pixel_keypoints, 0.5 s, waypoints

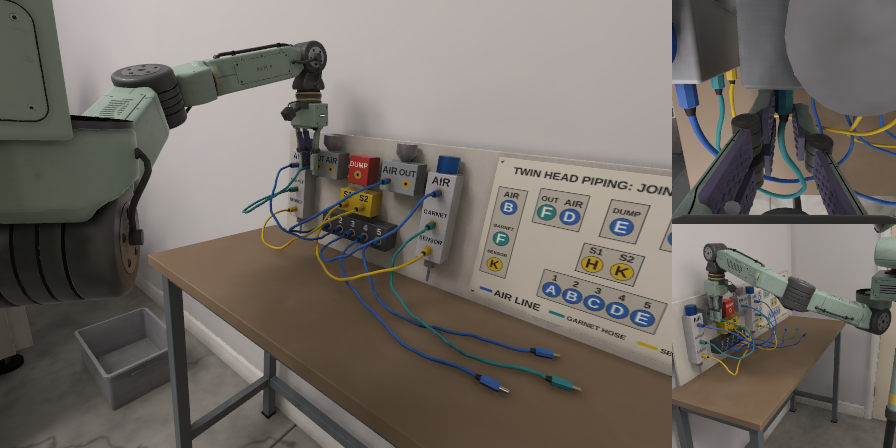R -68 -161 843, -1 92 38, 79 24 -57, 13. Base. Camera 353, 8 -95 -29

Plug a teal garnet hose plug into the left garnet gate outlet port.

R474337508473407505479409513 B500500500
